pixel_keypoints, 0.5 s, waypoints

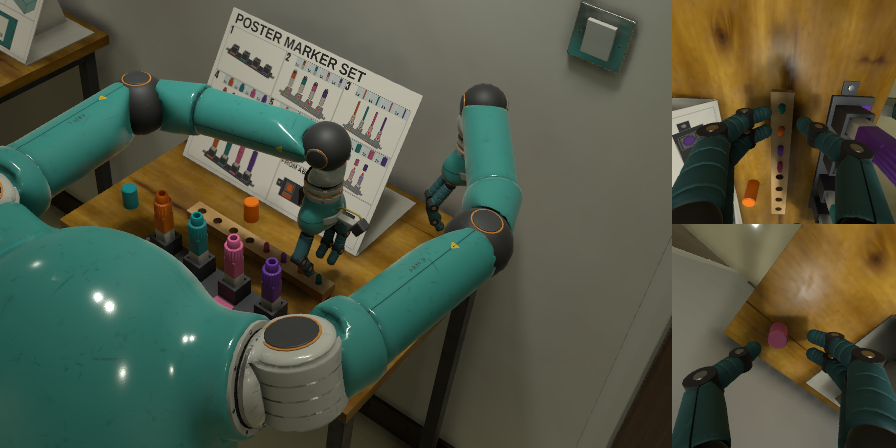R 211 -10 1508, -8 73 67, -99 3 -15, 50, tips 0 -34 145, 12 33 146, -12 33 147. L -29 60 1412, -7 73 68, -62 50 -60, 27, tips 0 23 145, 12 -21 147, -12 -21 146. Base. Camera 1069, 7 -73 -67

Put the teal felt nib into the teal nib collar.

R632409501638488501602490502t500500500i500500500m500500500 L486475502474567503490547501t500498500i500502500m500502500 B500500500
